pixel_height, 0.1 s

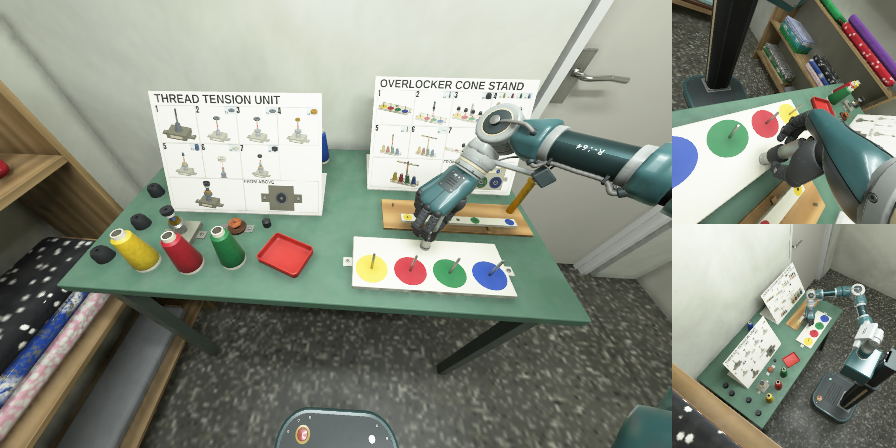R 211 410 339, 0 100 0, -86 0 -50, 32, tips 15 23 124, 24 70 125, 6 70 125, -10 41 65, -21 39 58. Base. Head 3 49. Camera 494, 0 75 66, 100 0 0

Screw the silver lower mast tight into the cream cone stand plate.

R432228083500441499499t499501500m500500500r500499501l500500501
